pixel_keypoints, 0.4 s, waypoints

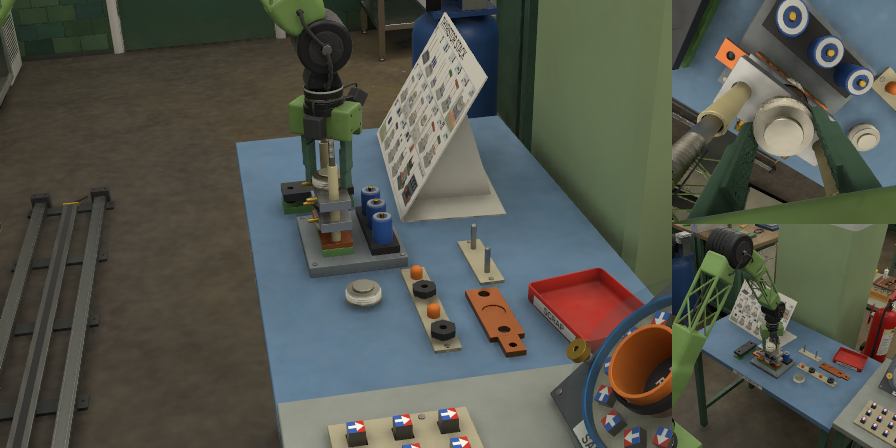R -12 -71 1577, 5 89 46, 88 18 -44, 55. Base. Camera 793, -5 -89 -46

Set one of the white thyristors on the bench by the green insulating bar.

R488329498475425497509435499 B500500500
